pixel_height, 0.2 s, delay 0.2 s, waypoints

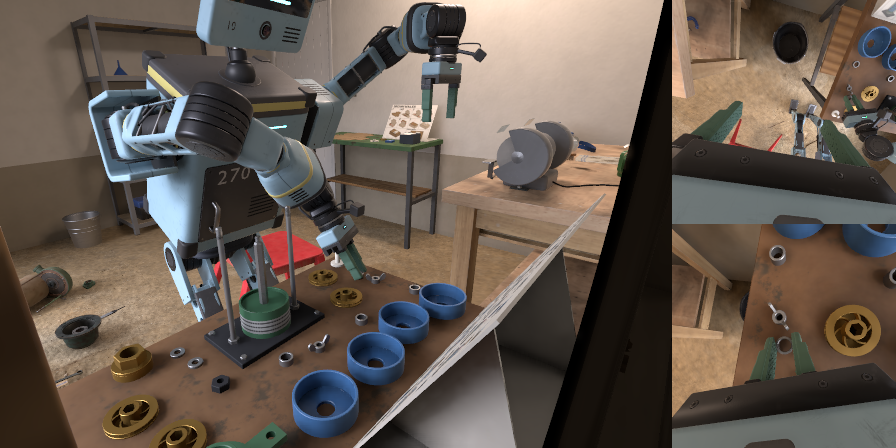R 43 400 780, 47 86 -18, -36 0 -93, 22. L 256 73 978, 0 100 0, -68 0 -73, 110. Base. Camera 422, -1 34 94, 100 2 0

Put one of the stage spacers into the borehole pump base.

R355239101500460501490 L438114349 B499500500
